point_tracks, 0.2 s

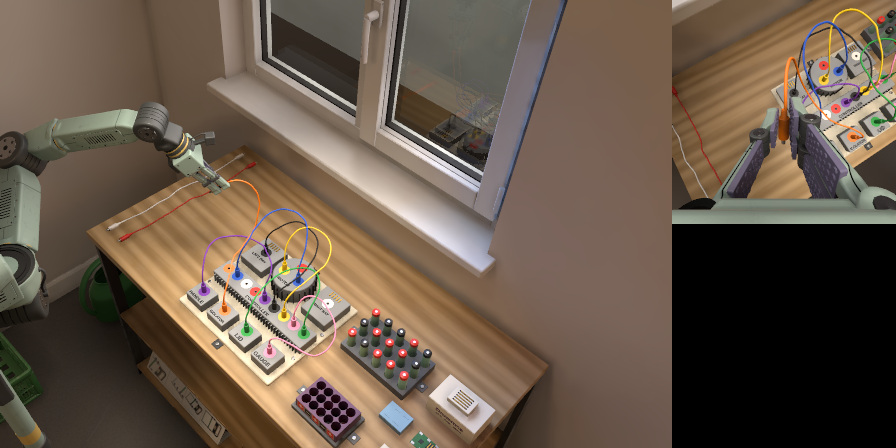R -295 -103 1612, 48 51 71, 24 71 -66, 12. Base. Camera 2170, 4 -70 -71
0: (186.4, 154.2, 1.526)
1: (216.6, 177.9, 1.623)
2: (218.0, 186.3, 1.602)
base: (0.000, 0.000, 0.000)

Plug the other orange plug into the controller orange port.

0: (181.5, 173.8, 1.492)
1: (213.3, 189.6, 1.595)
2: (217.8, 196.8, 1.578)
